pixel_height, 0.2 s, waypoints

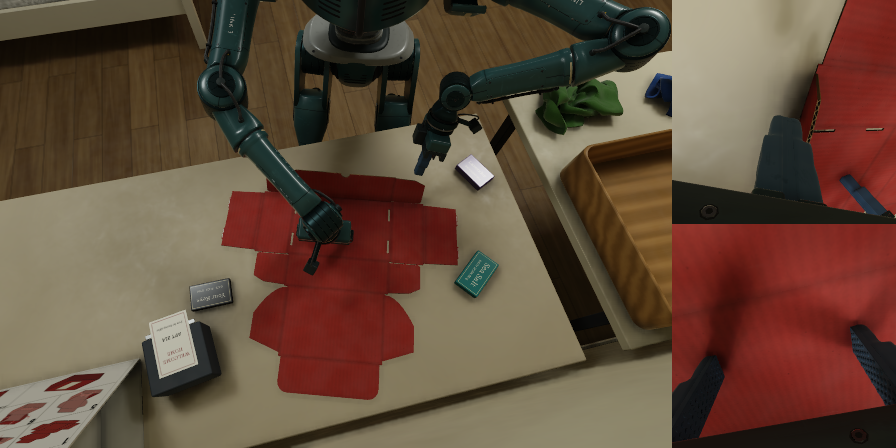R -11 879 328, 2 98 21, -100 0 8, 95. L 214 818 481, -17 93 -33, -8 -34 -94, 0. Base. Camera 896, 1 92 38, 100 -1 0

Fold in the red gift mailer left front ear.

R325236004502500500501 L420181038501502506501 B500500500
